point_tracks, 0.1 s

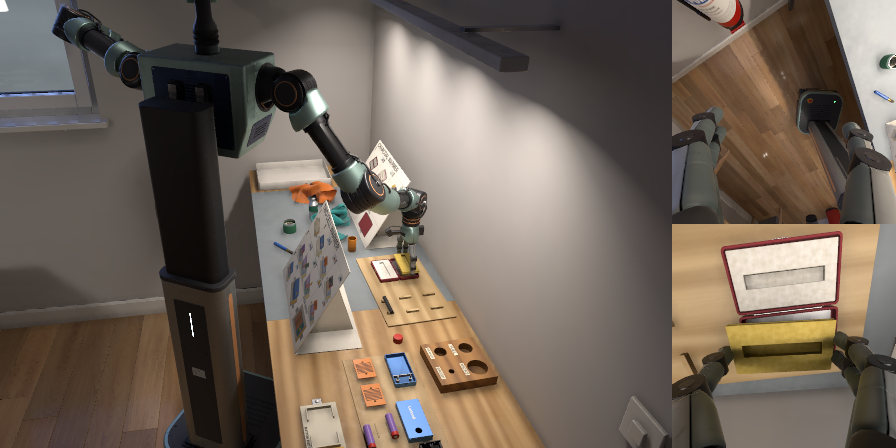R 242 124 1861, -2 86 50, -16 -50 85, 107, tips 0 -64 146, 12 60 147, -12 60 147. L -578 -326 1988, -1 87 48, 93 18 -31, 126, tips 0 75 145, 12 -74 147, -12 -74 147. Base. Camera 1061, 1 -87 -49
0: (409.1, 229.2, 1.800)
1: (411.4, 270.2, 1.807)
2: (401.1, 249.4, 1.915)
3: (0.000, -0.064, 0.146)
4: (0.012, 0.060, 0.147)
5: (-0.012, 0.060, 0.147)
10: (171.6, 101.0, 1.929)
11: (193.1, 136.2, 1.965)
12: (159.3, 130.8, 2.010)
13: (0.000, 0.075, 0.145)
14: (0.012, -0.074, 0.147)
15: (-0.012, -0.074, 0.147)
base: (0.000, 0.000, 0.000)

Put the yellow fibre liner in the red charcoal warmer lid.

0: (408.0, 230.3, 1.814)
1: (410.8, 269.6, 1.826)
2: (399.8, 251.8, 1.921)
3: (0.000, -0.052, 0.148)
4: (0.012, 0.050, 0.148)
5: (-0.012, 0.051, 0.148)
10: (171.6, 101.1, 1.929)
11: (193.1, 136.2, 1.965)
12: (159.3, 130.9, 2.010)
